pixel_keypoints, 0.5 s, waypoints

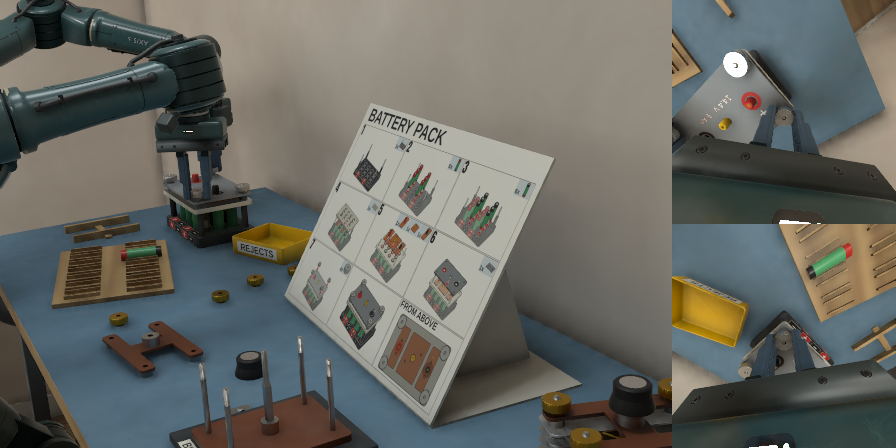R -232 -55 1531, 5 95 30, -100 4 6, 22. L -231 -105 1692, 5 95 30, 40 -29 87, 23. Base. Camera 485, -5 -95 -29

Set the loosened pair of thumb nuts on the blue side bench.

R354327494367433494355433495 L366302498376396492369400504 B500500500
